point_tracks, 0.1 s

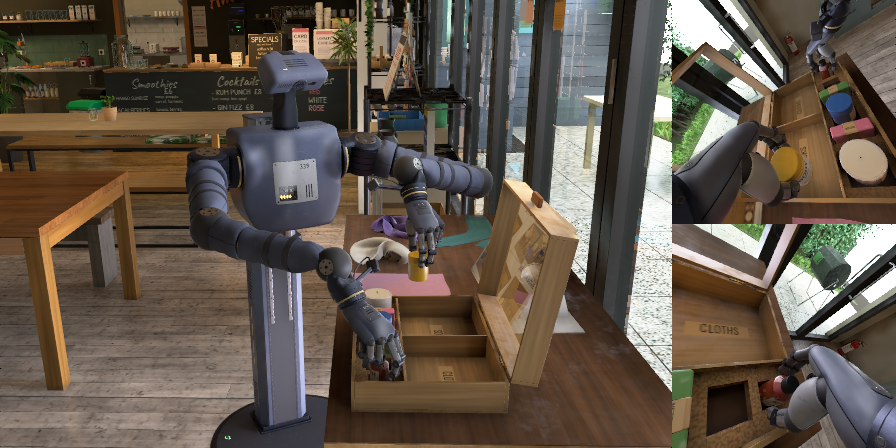R 86 284 1325, 2 96 29, 74 19 -65, 50, tips 14 14 124, 24 79 125, 6 79 125, -10 40 65, -22 39 59. L 200 82 1610, 2 96 30, -32 -27 91, 43, tips 15 -18 124, 24 -76 125, 7 -75 125, -10 -43 56, -22 -42 51. Base. Camera 743, -2 -95 -30
0: (378.2, 310.6, 1.290)
1: (364.6, 360.4, 1.348)
2: (392.1, 371.9, 1.302)
3: (0.014, 0.014, 0.124)
4: (0.024, 0.079, 0.125)
5: (0.006, 0.079, 0.125)
6: (-0.010, 0.040, 0.065)
7: (-0.022, 0.039, 0.059)
10: (419.0, 209.1, 1.574)
11: (412.5, 252.9, 1.638)
12: (423.7, 261.2, 1.581)
13: (0.015, -0.018, 0.124)
14: (0.024, -0.076, 0.125)
15: (0.007, -0.075, 0.125)
16: (-0.010, -0.043, 0.056)
17: (-0.022, -0.042, 0.051)
base: (0.000, 0.000, 0.000)

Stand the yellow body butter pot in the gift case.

0: (378.3, 309.9, 1.289)
1: (364.4, 359.7, 1.348)
2: (392.4, 371.4, 1.301)
3: (0.015, 0.015, 0.124)
5: (0.006, 0.081, 0.125)
7: (-0.021, 0.039, 0.060)
10: (418.9, 209.0, 1.574)
11: (413.7, 253.7, 1.631)
12: (422.3, 260.0, 1.588)
13: (0.016, -0.032, 0.122)
14: (0.023, -0.068, 0.124)
15: (0.006, -0.070, 0.124)
17: (-0.021, -0.042, 0.051)
